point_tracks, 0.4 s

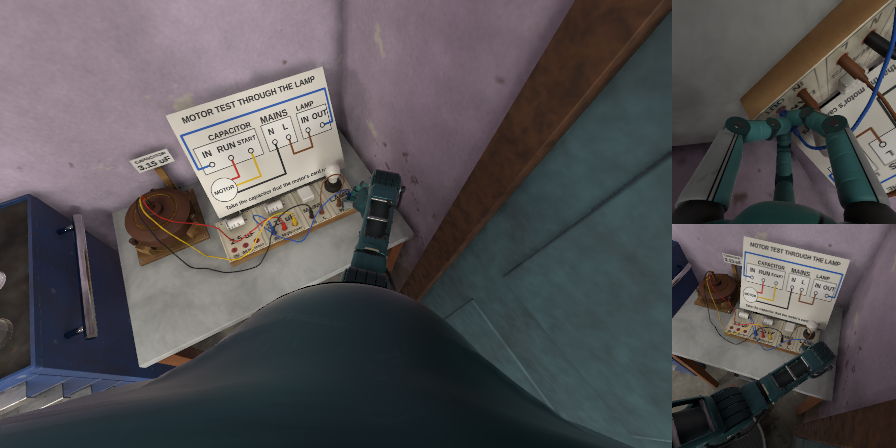R 49 -76 920, -44 -17 88, -58 -70 -42, 0, tips 0 0 144, 10 6 150, -10 6 150. Camera 819, 0 -49 -87
0: (373.1, 202.1, 0.814)
1: (353.0, 200.1, 0.924)
2: (349.3, 195.2, 0.916)
3: (0.000, 0.000, 0.144)
4: (0.010, 0.006, 0.150)
5: (-0.010, 0.006, 0.150)

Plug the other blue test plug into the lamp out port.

0: (372.4, 204.6, 0.827)
1: (353.8, 204.1, 0.939)
2: (348.2, 196.7, 0.927)
3: (0.000, 0.006, 0.141)
4: (-0.015, -0.009, 0.131)
5: (0.015, -0.009, 0.132)
